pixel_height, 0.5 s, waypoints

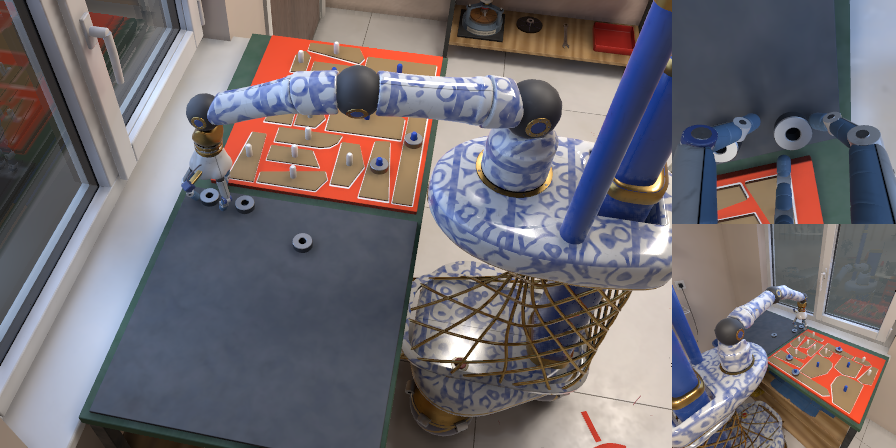R -277 1208 1048, -6 100 -1, -58 -2 82, 62, tips 0 -39 146, 34 20 147, -33 19 147. Base. Camera 1233, 0 78 62, 100 0 0

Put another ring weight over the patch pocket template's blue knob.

R211194025500500498499t500499500i499499500m499501500
